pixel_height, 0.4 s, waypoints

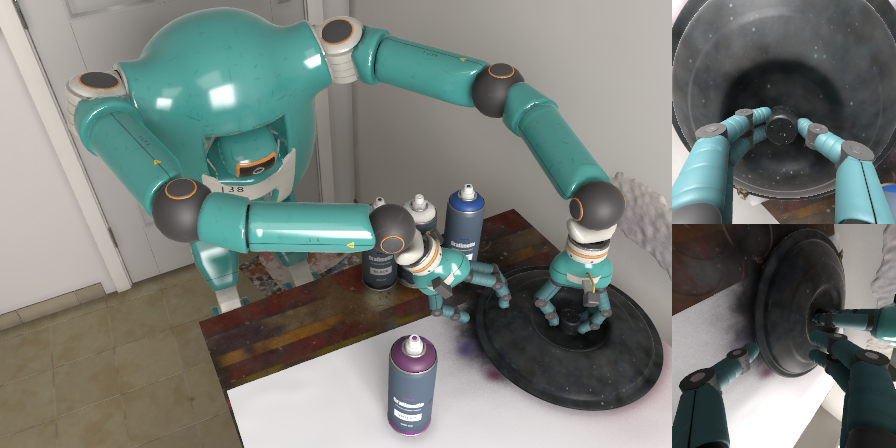R 203 740 620, 64 76 1, 76 -64 0, 55, tips 0 -37 145, 12 36 146, -12 36 146. L 354 783 621, 2 100 -8, -98 3 17, 27, tips 0 22 144, 12 -21 146, -12 -23 147. Camera 817, -3 66 75, 100 5 0

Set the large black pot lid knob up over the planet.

R481302084500500500501t500500500i500501501m500500501 L566319033500500500485t500486495i500512496m500514495
